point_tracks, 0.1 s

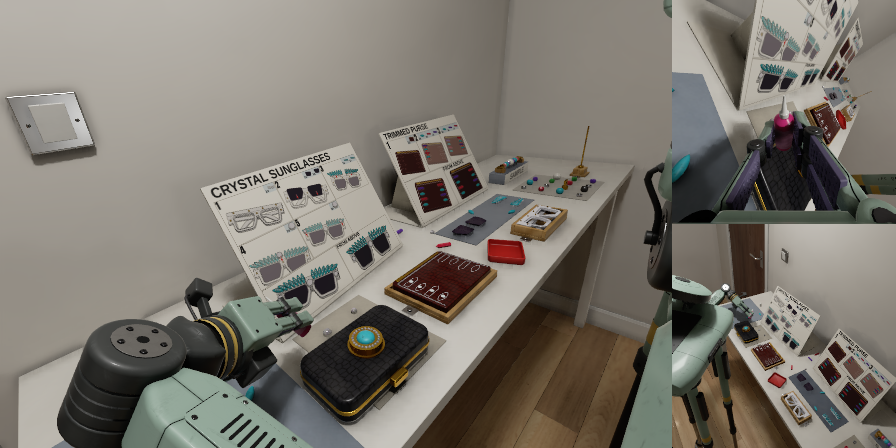R -66 140 474, 38 9 92, 66 -72 -20, 20. Base. Camera 401, -10 -92 -39
0: (234.5, 339.2, 0.364)
1: (280.4, 328.4, 0.479)
2: (298.0, 309.9, 0.470)
base: (0.000, 0.000, 0.000)

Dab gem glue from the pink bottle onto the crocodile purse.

0: (204.2, 327.5, 0.391)
1: (244.7, 316.5, 0.510)
2: (261.0, 305.7, 0.505)
